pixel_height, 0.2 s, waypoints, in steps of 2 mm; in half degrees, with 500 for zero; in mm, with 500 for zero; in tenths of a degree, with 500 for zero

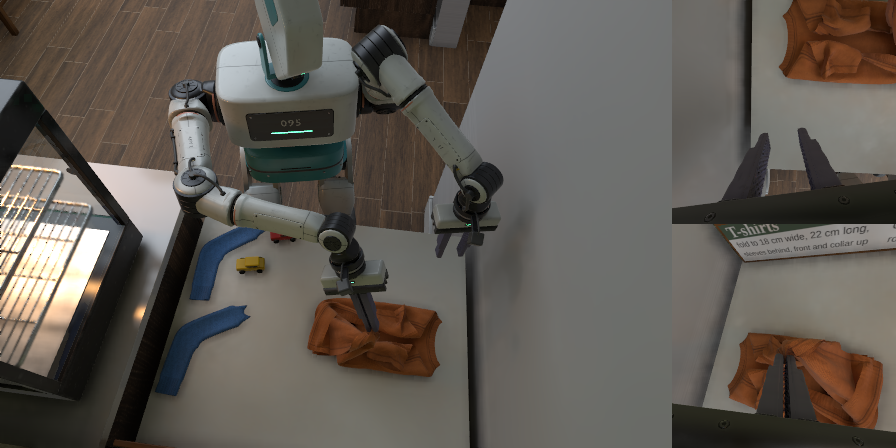R 93 959 293, 31 85 -43, -93 37 7, 3. L 281 933 463, 0 100 -5, -100 0 -7, 40. Base. Camera 1829, 1 87 50, 100 -1 0

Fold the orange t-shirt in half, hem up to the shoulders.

R379327432498499496499 L449250448
